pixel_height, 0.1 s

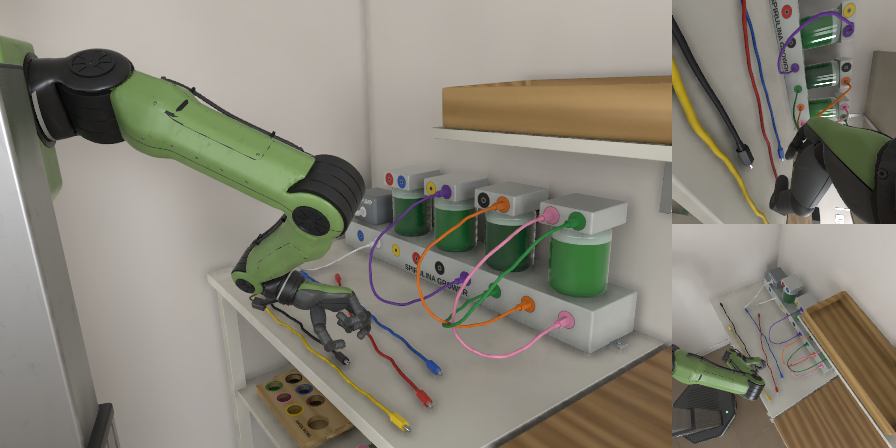R 5 457 797, 44 70 -57, 85 -11 52, 14, tips 17 26 106, 17 68 108, 7 43 74, -10 40 66. Base. Camera 508, -2 28 96, 100 6 0

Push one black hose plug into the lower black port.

R344335059501499502501t500500500i500501500m500500500r500500500 B500500500
